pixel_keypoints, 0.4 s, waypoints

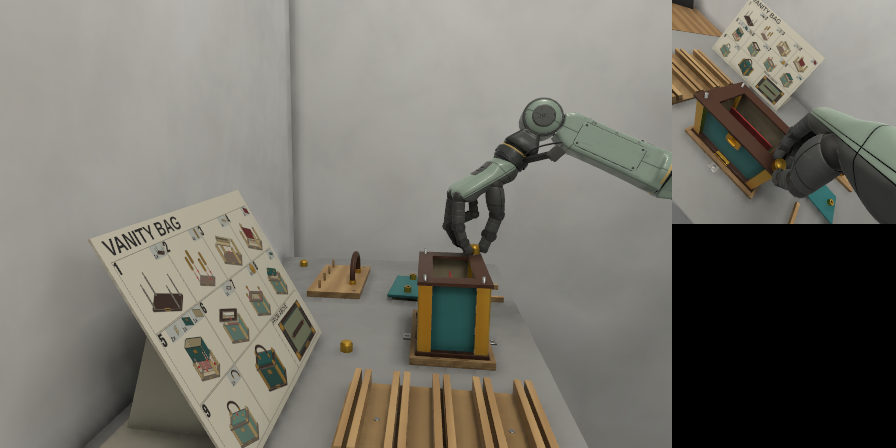R 260 38 975, 1 98 17, -100 2 -3, 10, tips 18 39 148, 31 71 150, 7 66 149, -13 51 68. Base. Camera 373, -1 -98 -18

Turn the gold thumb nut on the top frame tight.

R638434497640529493630528504t504516495i498491497m500495498r500501499 B500500500
